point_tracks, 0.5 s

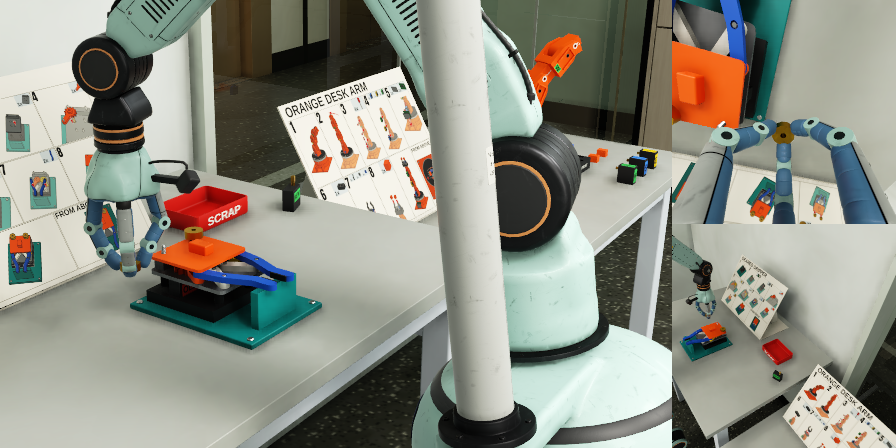R -259 46 1297, 0 93 36, -76 24 -61, 19, tips 0 -18 147, 15 8 146, -14 8 146. Base. Camera 1443, 1 -94 -35
0: (120.7, 168.6, 1.253)
1: (141.5, 255.6, 1.309)
2: (114.3, 263.7, 1.286)
3: (0.000, -0.018, 0.147)
4: (0.015, 0.008, 0.146)
5: (-0.014, 0.008, 0.146)
base: (0.000, 0.000, 0.000)

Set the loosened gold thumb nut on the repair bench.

0: (96.4, 216.9, 1.223)
1: (112.9, 309.8, 1.264)
2: (95.4, 307.1, 1.270)
3: (0.000, -0.001, 0.138)
4: (-0.001, -0.004, 0.135)
5: (0.002, -0.004, 0.136)
